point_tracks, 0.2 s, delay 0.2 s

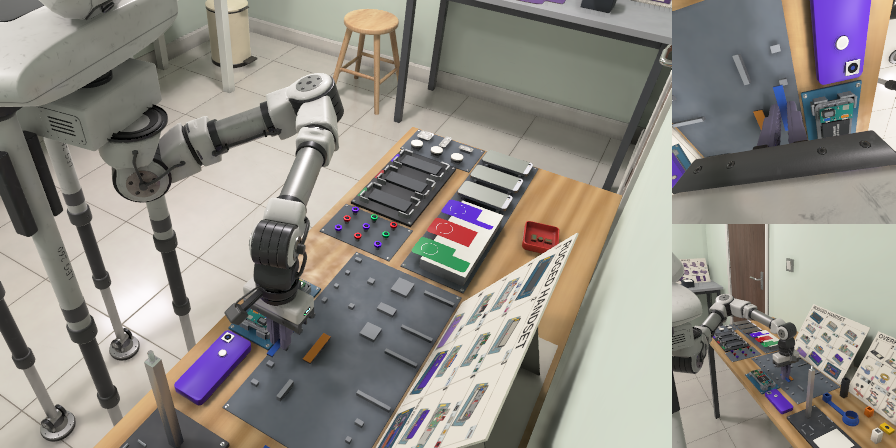R -97 200 1017, -3 76 65, -85 -36 38, 11. Base. Camera 870, 3 -76 -65
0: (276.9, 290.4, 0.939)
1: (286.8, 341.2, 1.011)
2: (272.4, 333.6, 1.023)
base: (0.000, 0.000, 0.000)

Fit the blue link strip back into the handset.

0: (274.5, 256.4, 0.997)
1: (281.4, 305.3, 1.072)
2: (272.5, 300.8, 1.080)
